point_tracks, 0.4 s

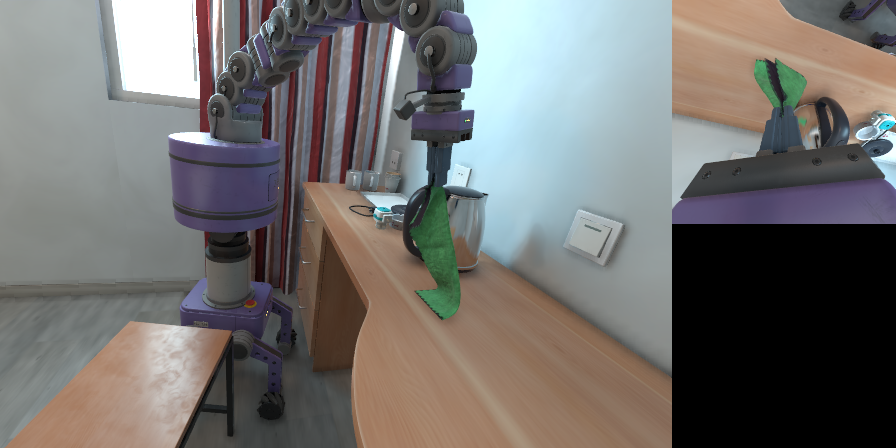R 195 -86 582, 6 92 39, -65 -26 72, 4. Base. Camera 1118, 11 -93 -35
0: (441.0, 111.6, 0.536)
1: (442.1, 178.9, 0.574)
2: (431.1, 177.1, 0.591)
base: (0.000, 0.000, 0.000)

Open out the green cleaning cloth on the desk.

0: (433.4, 83.7, 0.550)
1: (429.4, 151.5, 0.592)
2: (416.9, 149.8, 0.604)
